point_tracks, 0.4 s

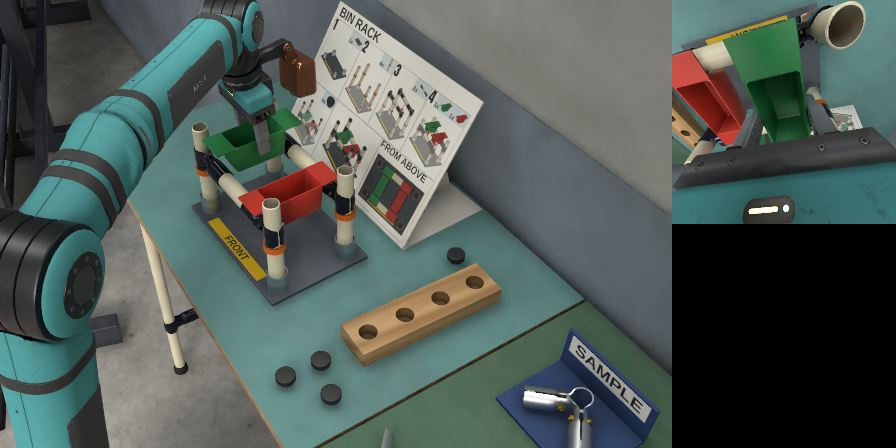R -142 -150 1336, 8 68 73, -56 -57 60, 56. Camera 1798, 0 -72 -69
0: (241.6, 79.6, 1.249)
1: (264.3, 147.4, 1.313)
2: (242.5, 125.5, 1.359)

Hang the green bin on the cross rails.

0: (242.1, 89.4, 1.262)
1: (264.2, 155.6, 1.327)
2: (243.5, 134.5, 1.371)
